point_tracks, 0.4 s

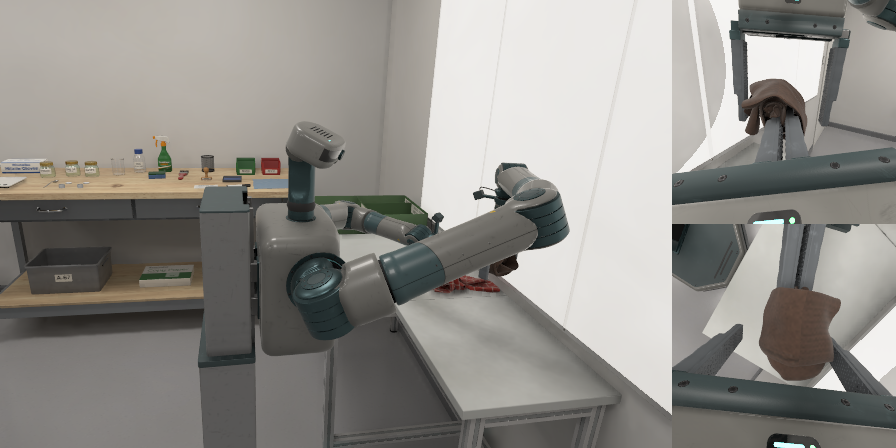R 447 123 1272, -3 95 31, 78 -17 60, 124. L 429 106 1292, 62 24 -75, -76 -4 -65, 5. Base. Camera 1536, 4 -95 -31
0: (503.2, 226.4, 1.234)
1: (481.6, 273.8, 1.228)
2: (511.4, 261.8, 1.315)
10: (453.1, 249.0, 1.382)
11: (485.4, 261.0, 1.284)
12: (490.3, 260.8, 1.300)
base: (0.000, 0.000, 0.000)

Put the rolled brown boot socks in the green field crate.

0: (503.5, 226.8, 1.234)
1: (482.1, 274.0, 1.229)
2: (511.3, 262.3, 1.314)
10: (453.0, 249.2, 1.382)
11: (485.8, 260.9, 1.286)
12: (489.7, 260.8, 1.299)
